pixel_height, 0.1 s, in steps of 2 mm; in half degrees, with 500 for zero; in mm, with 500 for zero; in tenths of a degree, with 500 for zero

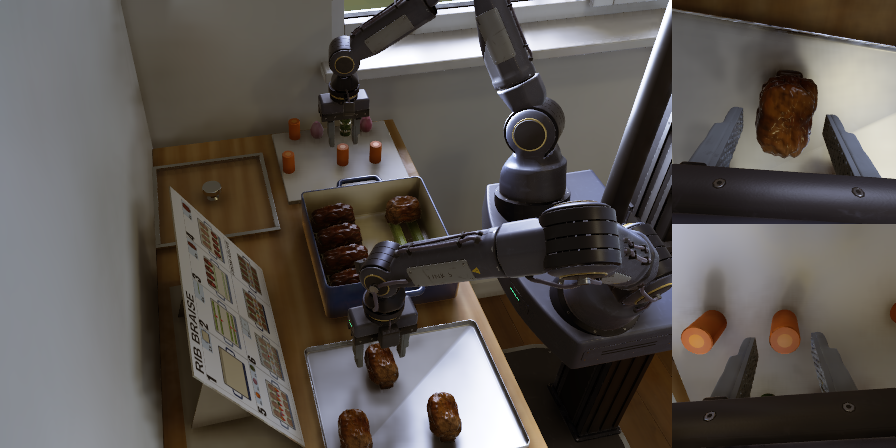R 18 1002 1360, 0 100 0, -98 0 -21, 45. L 80 1031 757, 0 100 0, 96 0 27, 68. Base. Camera 1946, 0 68 73, 100 0 0

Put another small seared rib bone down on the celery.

R342139472 L379357452500499501475 B500500500
